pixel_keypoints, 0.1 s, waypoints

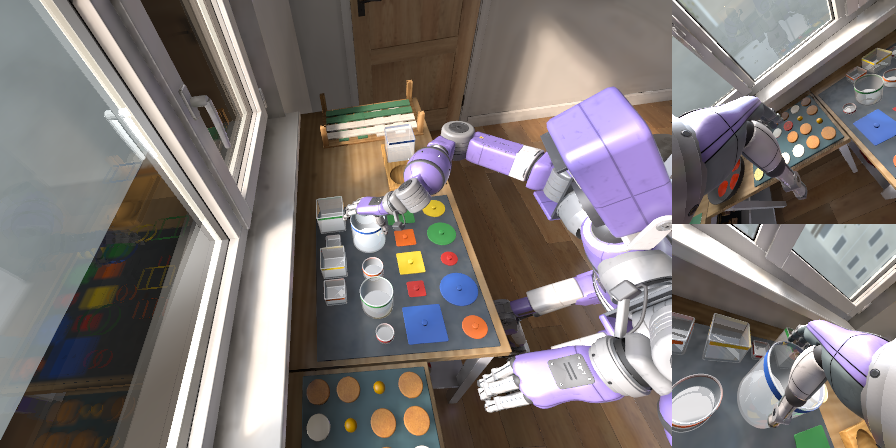R 93 7 1001, -2 56 83, -89 -39 24, 96, tips 6 -13 121, 21 117 117, 4 106 122, -13 104 120. L 289 246 498, 14 62 77, 99 -12 -8, 96, tips 15 12 123, 21 -106 124, 4 -106 125, -13 -107 122. Base. Camera 915, -13 -62 -77

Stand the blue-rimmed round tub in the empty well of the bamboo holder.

R533459492545506493514486491t498504500i500501500m500497500r501494501 L715703500 B500500500
